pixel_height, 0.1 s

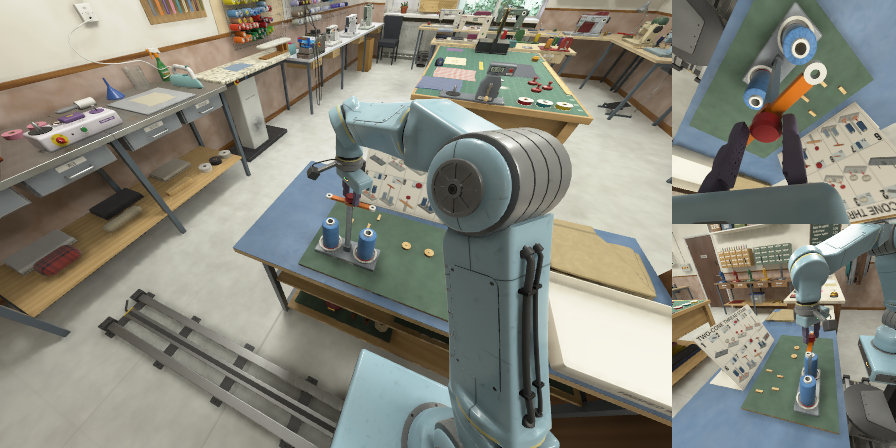R 31 402 482, 0 100 0, -51 0 86, 38. Base. Head 23 48. Camera 675, 0 74 67, 100 0 0

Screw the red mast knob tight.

R344193274500444500500 B500500500
